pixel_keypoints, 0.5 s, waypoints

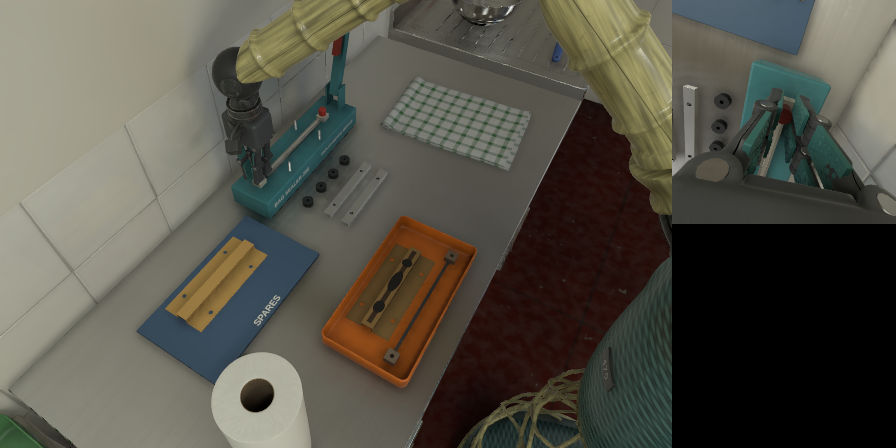R -164 -114 1028, 2 62 78, -85 -40 34, 13. Base. Camera 832, -1 -62 -78

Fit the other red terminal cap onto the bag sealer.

R412351502425420504417415499 B500500500
